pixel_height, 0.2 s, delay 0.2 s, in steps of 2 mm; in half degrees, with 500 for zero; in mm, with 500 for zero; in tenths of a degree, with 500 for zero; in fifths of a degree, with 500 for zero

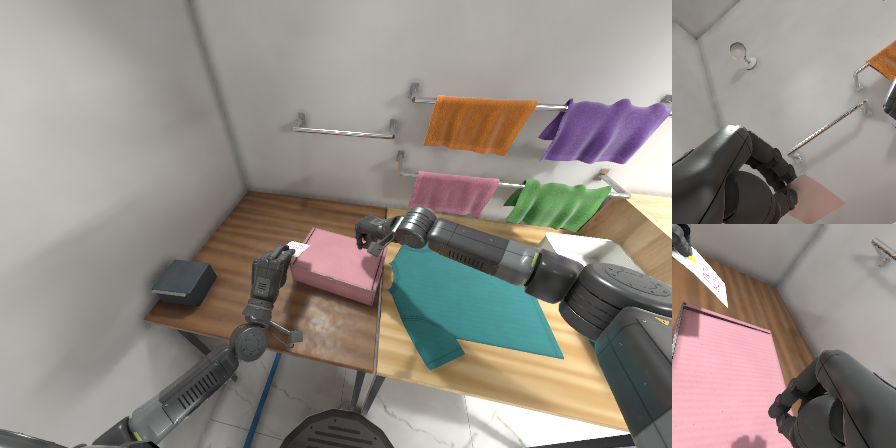R 78 526 465, -11 98 14, -60 -18 78, 0, tips 10 46 122, 21 49 125, 6 44 69, -10 41 61, -22 40 55. L -127 485 401, 23 26 94, -6 97 -25, 0, tips 15 -42 123, 24 -52 125, 6 -53 125, -10 -43 56, -22 -42 51. Base. Head 8 42. Camera 1426, 0 68 73, 100 0 0

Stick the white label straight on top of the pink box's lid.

R362243447498493498500t502500500i500499500m500500500r500500500l501500501 L316249465500503500500t501487495i498506498m499506497r500500500l500500500 B500500500
